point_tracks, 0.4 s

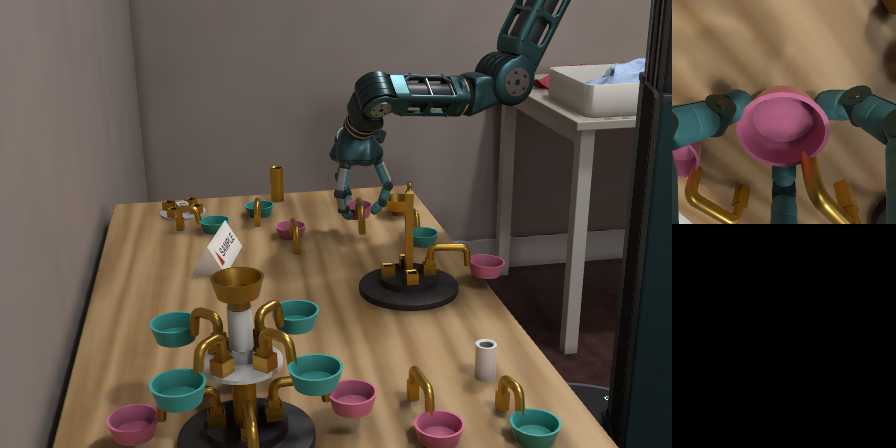R 40 -32 1680, 2 94 35, 48 30 -83, 48, tips 0 -33 151, 27 16 151, -28 16 152. Base. Camera 598, -2 -94 -34
0: (355.4, 145.8, 1.639)
1: (347.3, 201.5, 1.708)
2: (365.0, 211.5, 1.652)
3: (0.000, -0.033, 0.151)
4: (0.027, 0.016, 0.151)
5: (-0.028, 0.016, 0.152)
base: (0.000, 0.000, 0.000)

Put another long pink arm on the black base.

0: (382.4, 146.1, 1.546)
1: (375.4, 206.3, 1.609)
2: (390.1, 214.5, 1.565)
3: (0.000, -0.020, 0.147)
4: (0.011, 0.006, 0.144)
5: (-0.011, 0.006, 0.144)
